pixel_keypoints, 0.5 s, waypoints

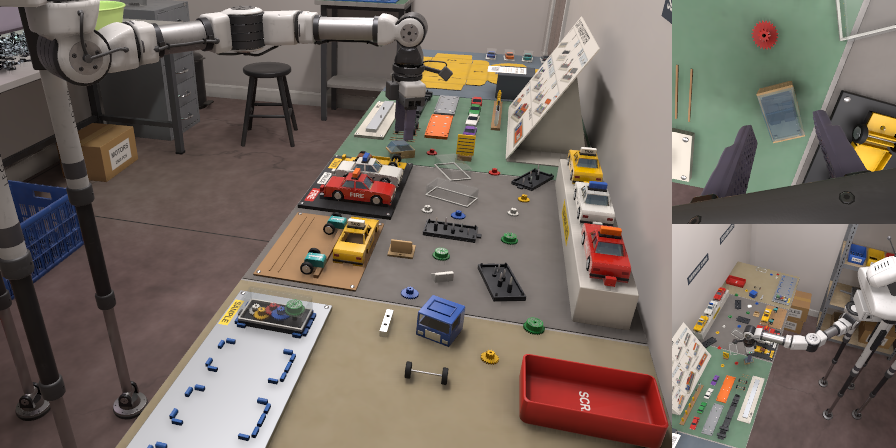R 156 -215 1374, -1 88 48, 23 47 -85, 51. Base. Camera 1322, 1 -88 -47

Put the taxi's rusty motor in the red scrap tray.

R541267449540340457537358444
